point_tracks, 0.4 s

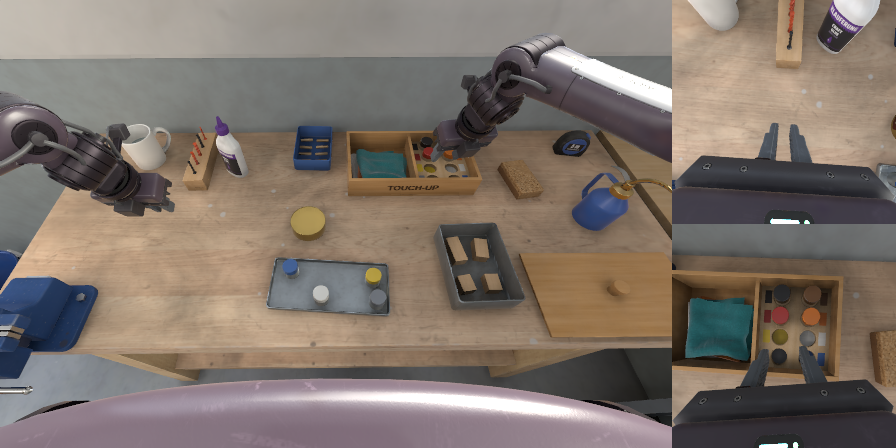R 260 -164 718, -5 23 97, 99 -12 8, 43. L -361 -37 631, 0 24 97, 100 0 -1, 16. Base. Head 0 56. Camera 609, 0 -56 -83
0: (469.2, 126.7, 0.602)
1: (432.0, 155.3, 0.716)
2: (457.3, 152.5, 0.721)
10: (122.5, 183.7, 0.514)
11: (170.5, 205.1, 0.631)
12: (153.4, 205.0, 0.631)
base: (0.000, 0.000, 0.000)
head: (-0.001, 0.978)

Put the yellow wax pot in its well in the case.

0: (456.1, 149.3, 0.562)
1: (417.2, 179.6, 0.671)
2: (442.4, 173.2, 0.682)
10: (122.7, 183.6, 0.515)
11: (170.6, 205.0, 0.631)
12: (153.5, 204.9, 0.631)
